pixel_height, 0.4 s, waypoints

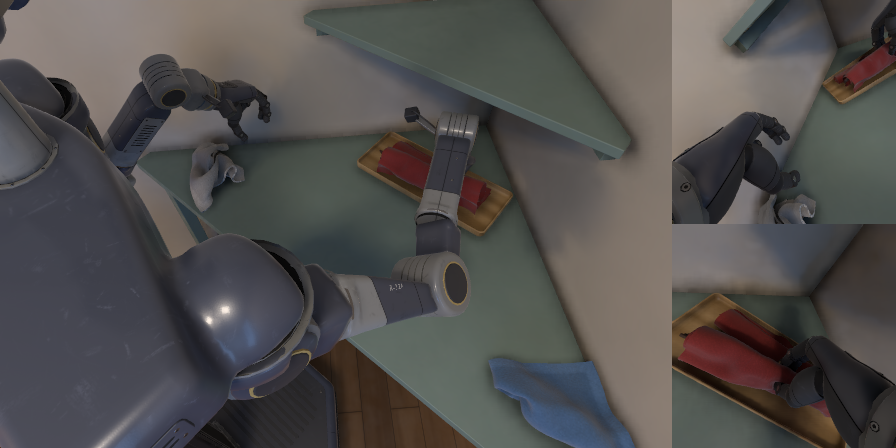R 201 732 662, -24 97 -4, 61 18 77, 4, tips 15 36 124, 24 56 125, 6 55 124, -11 43 56, -22 41 51. L -209 594 706, 8 99 12, -59 14 -80, 49, tips 15 -15 124, 24 -79 126, 7 -80 125, -10 -40 66, -21 -39 60. Base. Camera 776, -4 81 59, 100 5 0

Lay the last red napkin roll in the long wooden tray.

R433181035501504506496t500507498i499497499m500498499r500500500l500500500 L252125182t500500500i500500500m500500500r500500500l500500500 B500500500
